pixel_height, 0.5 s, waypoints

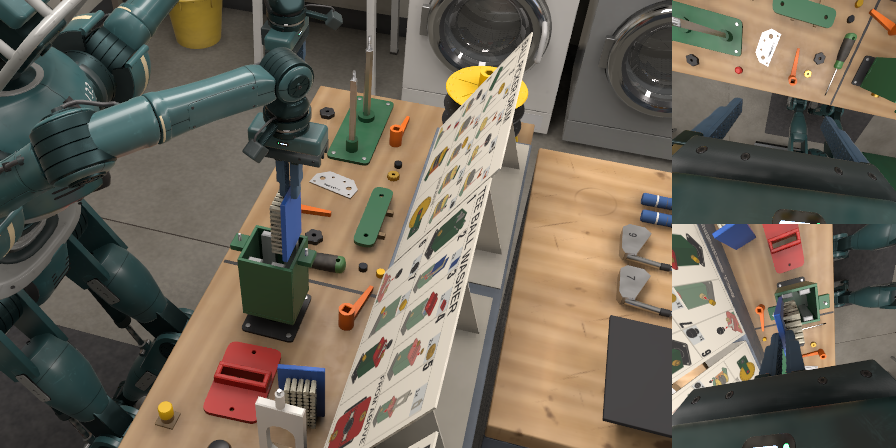R -63 818 927, 0 100 0, -96 0 29, 7. L -79 838 1255, 0 100 0, -29 0 -96, 110. Base. Camera 1137, 1 69 72, 100 -1 0

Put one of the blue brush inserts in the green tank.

R291192309500500500493 L288080300 B500500500
